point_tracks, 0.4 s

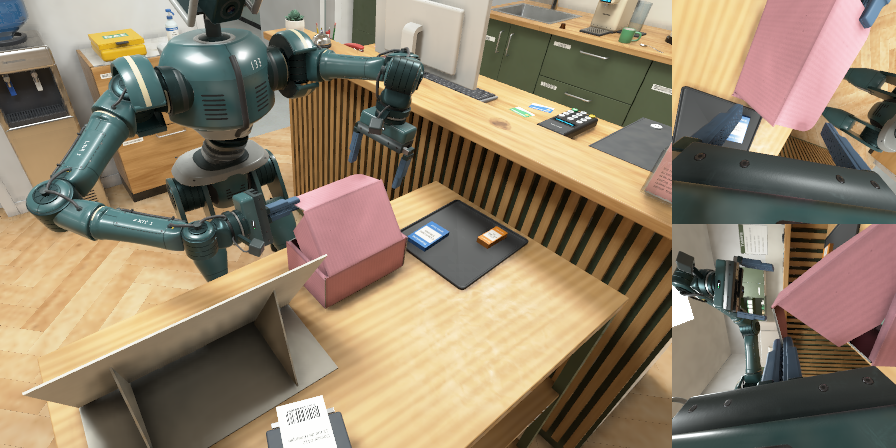R -90 -43 912, 81 -36 47, 14 89 44, 2. L 84 -120 934, -20 77 61, -75 -52 41, 110. Base. Camera 728, 2 -78 -62
0: (241.5, 222.9, 0.855)
1: (291.8, 198.1, 0.907)
2: (293.6, 207.4, 0.917)
10: (388.8, 117.7, 0.861)
11: (350.8, 154.6, 0.960)
12: (397.8, 182.3, 0.907)
base: (0.000, 0.000, 0.000)

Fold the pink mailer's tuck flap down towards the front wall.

0: (243.4, 229.4, 0.860)
1: (292.8, 204.6, 0.914)
2: (295.6, 213.5, 0.919)
10: (369.2, 142.4, 0.822)
11: (337.0, 167.6, 0.939)
12: (374.3, 206.7, 0.882)
